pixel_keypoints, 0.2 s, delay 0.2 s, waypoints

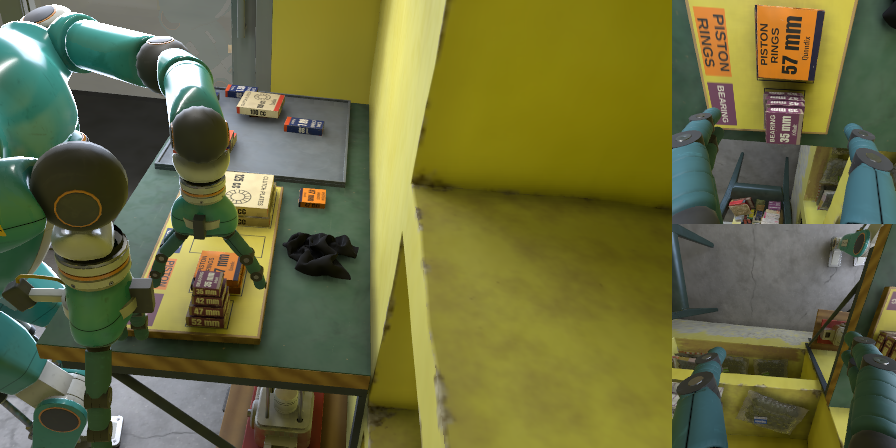R -226 162 590, -9 82 57, -11 -57 81, 126, tips 0 -75 146, 12 74 147, -12 74 147. L -190 80 850, -8 82 57, 100 7 5, 126, tips 0 77 145, 12 -76 145, -12 -76 145. Base. Camera 654, 9 -82 -57

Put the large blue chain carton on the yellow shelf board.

R266604499266825501295655500i500500500m500500500 L368471494421577494323566495t500500500i500500500m500500500 B500500500
